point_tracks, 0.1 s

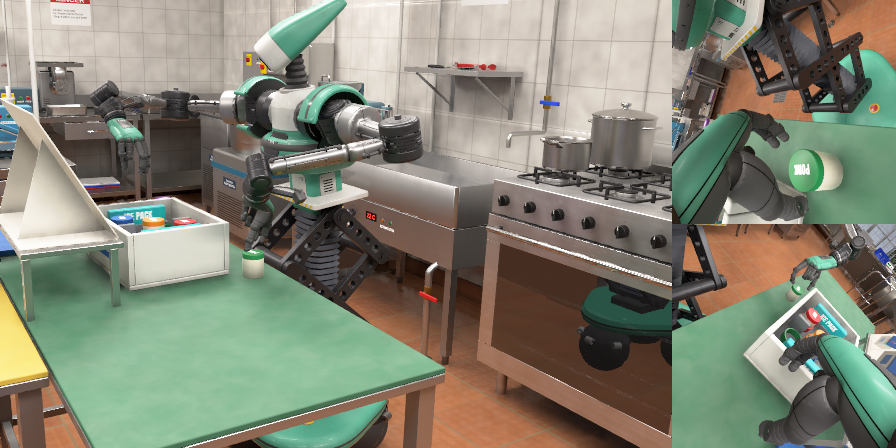R -562 -159 1984, -2 97 24, 76 17 -63, 70, tips 15 4 124, 24 89 126, 6 89 126, -10 41 66, -22 40 59. L -197 42 1712, -32 90 29, -20 23 -95, 69, tips 15 -5 124, 24 -88 125, 6 -88 125, -10 -40 66, -21 -39 59. Base. Camera 548, 3 -97 -24
0: (131.0, 122.7, 1.955)
1: (123.8, 164.0, 2.012)
2: (142.6, 168.0, 1.956)
3: (0.015, 0.004, 0.124)
4: (0.024, 0.089, 0.126)
5: (0.006, 0.089, 0.126)
6: (-0.010, 0.041, 0.066)
7: (-0.022, 0.040, 0.059)
10: (267.6, 194.7, 1.677)
11: (247.1, 245.3, 1.669)
12: (258.5, 235.8, 1.754)
13: (0.015, -0.005, 0.124)
14: (0.024, -0.088, 0.125)
15: (0.006, -0.088, 0.125)
16: (-0.010, -0.040, 0.066)
17: (-0.021, -0.039, 0.059)
base: (0.000, 0.000, 0.000)

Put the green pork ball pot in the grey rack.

0: (130.9, 122.7, 1.955)
1: (123.7, 164.1, 2.012)
2: (142.5, 168.1, 1.955)
5: (0.006, 0.090, 0.126)
7: (-0.021, 0.040, 0.058)
10: (267.1, 201.3, 1.679)
11: (247.3, 251.3, 1.676)
12: (257.5, 242.5, 1.751)
13: (0.015, -0.009, 0.124)
14: (0.024, -0.084, 0.125)
15: (0.006, -0.084, 0.125)
